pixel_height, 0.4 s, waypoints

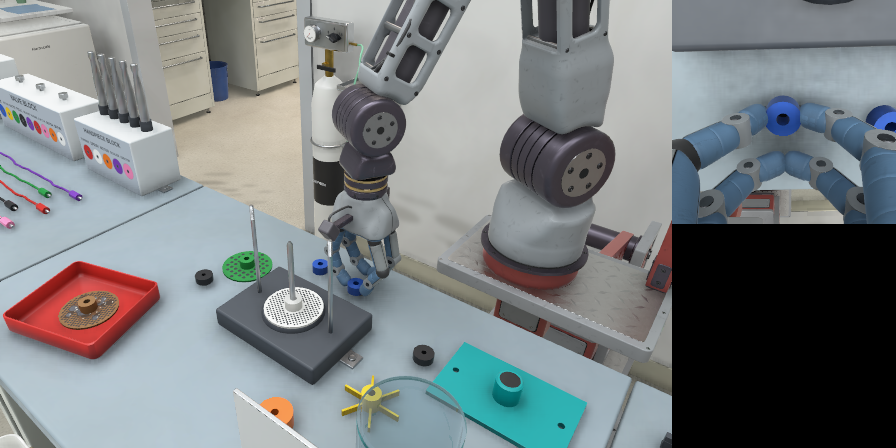R 41 485 622, 0 100 0, -78 0 62, 19, tips 19 -17 146, 18 17 146, -18 6 142, -18 -5 142. Base. Camera 511, 0 53 85, 100 0 0

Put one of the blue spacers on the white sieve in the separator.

R351238102500500500486t500508497i500489496m500502501r500499501 B500500500
